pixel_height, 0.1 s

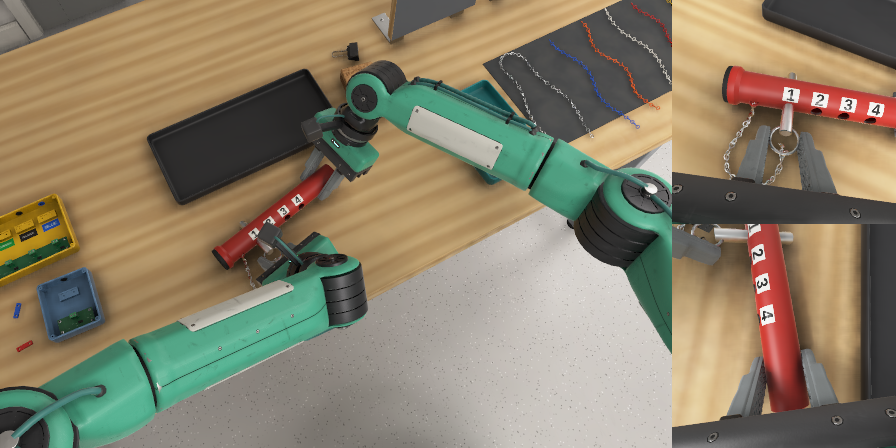R -34 831 443, -44 86 -27, -67 -11 74, 34. L -97 819 307, -47 73 49, 74 2 67, 28. Camera 852, 0 91 40, 100 0 0

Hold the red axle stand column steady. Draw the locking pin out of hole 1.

R315182020501500502466 L278259033502500501472
